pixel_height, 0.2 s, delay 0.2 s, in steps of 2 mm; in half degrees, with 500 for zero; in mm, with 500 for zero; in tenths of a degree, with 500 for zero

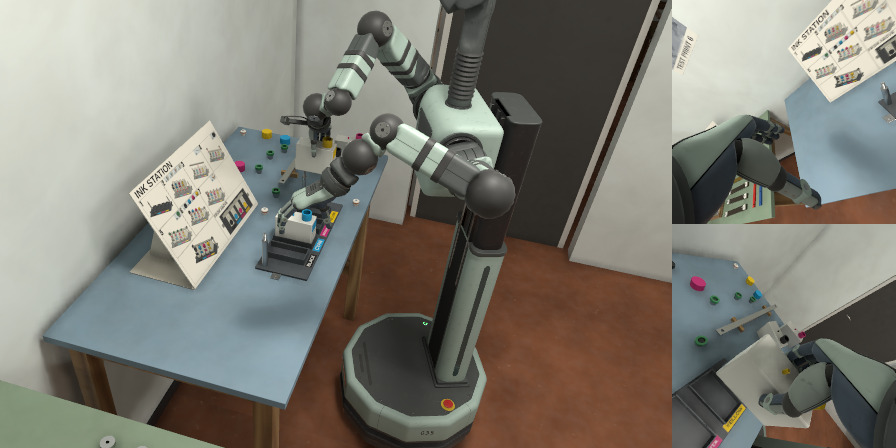R -2 809 1457, -1 100 0, 20 0 98, 41, tips 13 12 104, 18 66 105, 4 66 105, -11 65 102. L -15 725 975, -1 100 1, 100 1 8, 81, tips 13 10 103, 18 -89 104, 3 -89 105, -11 -90 102. Base. Camera 1864, 4 59 80, 100 -7 0

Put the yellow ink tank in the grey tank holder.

R312148525500500499485t500520496i500488498m500494498r500496499 L300223568500500499500 B500499500
